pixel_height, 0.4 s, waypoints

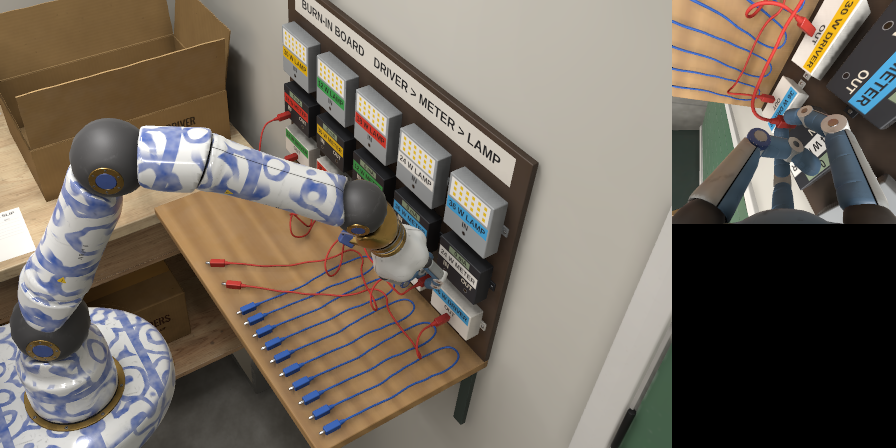R 155 895 828, 44 85 27, 73 -52 45, 18, tips 0 28 99, 11 2 143, -11 3 143. Base. Camera 1053, 1 68 73, 100 -2 0

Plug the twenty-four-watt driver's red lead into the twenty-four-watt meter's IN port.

R432273157493504502485i485499492m516498492 B500500500
